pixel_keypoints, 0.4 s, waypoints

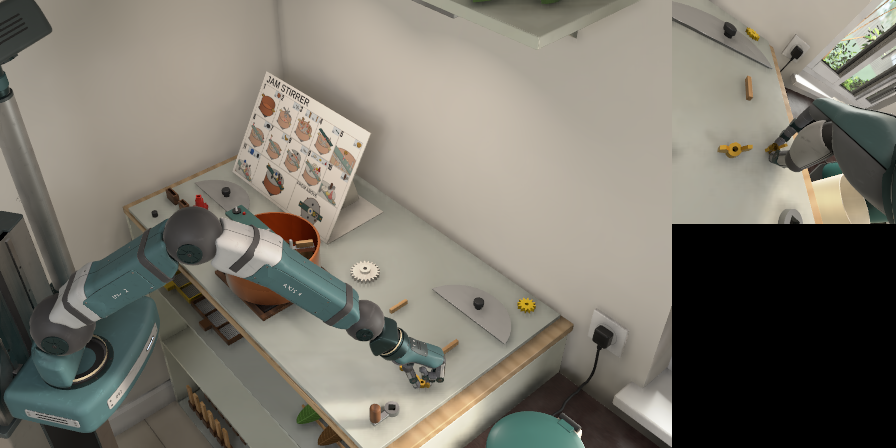R 179 320 1547, 7 77 64, 100 -6 -4, 3, tips 14 32 125, 17 55 126, 7 44 70. Base. Camera 1270, -4 -77 -64

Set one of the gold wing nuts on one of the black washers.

R557620508554682507562680508t502509498i500492498m500500496 B500500500
